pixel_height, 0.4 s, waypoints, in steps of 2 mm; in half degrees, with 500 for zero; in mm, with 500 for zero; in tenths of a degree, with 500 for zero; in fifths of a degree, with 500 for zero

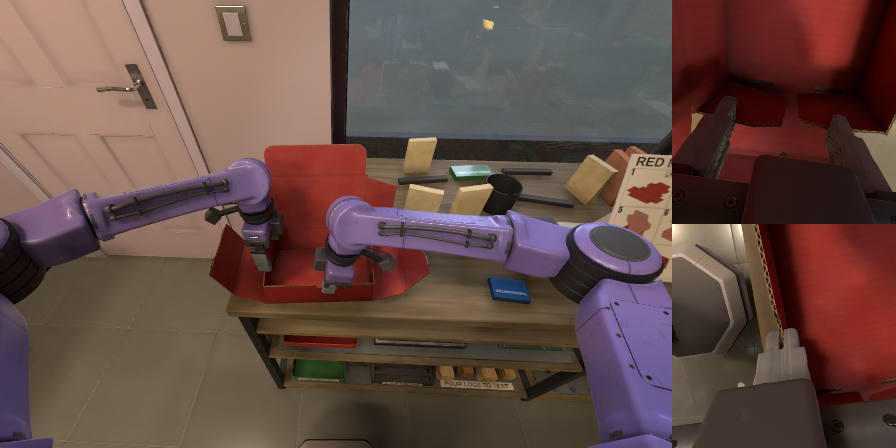R -16 542 323, -21 98 1, -1 -1 100, 2. L -157 526 409, 0 100 2, -4 2 -100, 80. Base. Head 0 47. Camera 1395, 0 73 68, 100 0 0

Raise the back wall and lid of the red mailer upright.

R328288420499506500498 L269251430498500500499 B500500500
